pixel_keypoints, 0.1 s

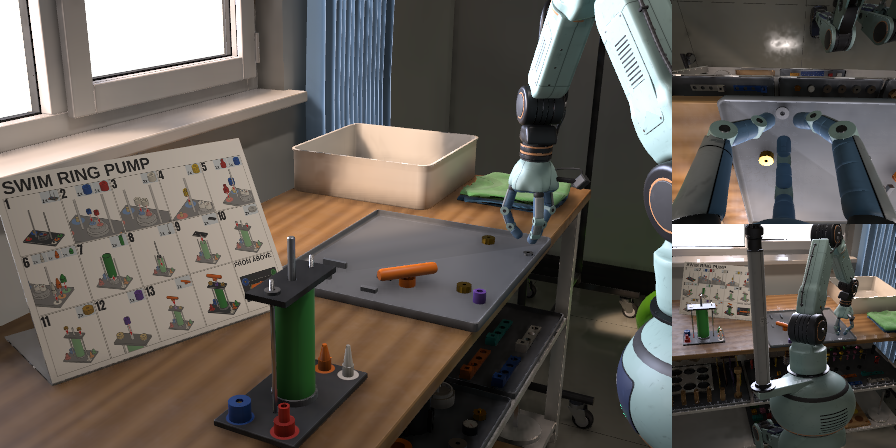R 379 18 1545, 0 95 31, -84 16 -52, 25, tips 0 -20 147, 18 10 147, -18 10 147. Base. Camera 565, 0 -95 -32

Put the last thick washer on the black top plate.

R696430502700514503682521501t500500499i500500500m500500500 B500500500
